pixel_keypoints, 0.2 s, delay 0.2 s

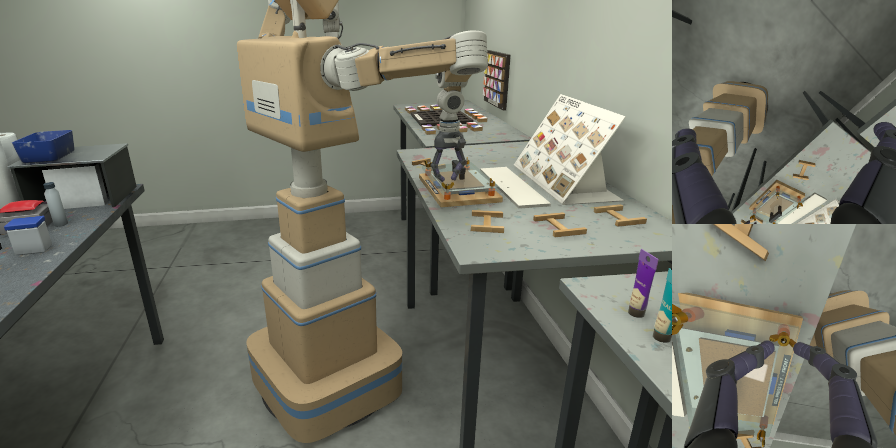R 352 -149 1535, 6 91 40, -97 15 -19, 22, tips 0 -19 146, 0 19 146. L -5 -602 2090, 6 92 40, 74 -31 60, 126, tips 0 101 127, 0 -103 129. Base. Camera 1412, -6 -92 -40

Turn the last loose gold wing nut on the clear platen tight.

R611382506613436509607439502t500500500i500500500 L496245500510286500485293500t500501499i500500500 B500500500
